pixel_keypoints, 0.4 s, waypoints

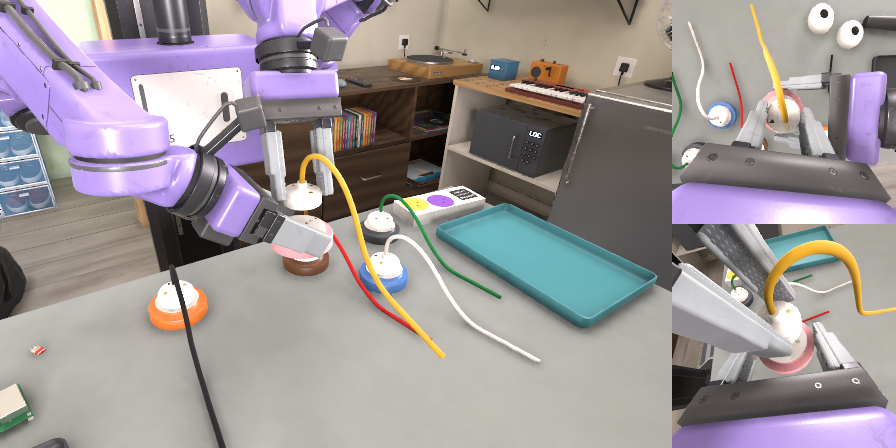R -43 3 510, 67 31 67, 53 44 -73, 74. L -39 -42 489, 10 99 14, -93 14 -34, 43. Camera 405, 3 -87 -49

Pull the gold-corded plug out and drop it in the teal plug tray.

R380521561447536543479587564 L466216528457380533500374527
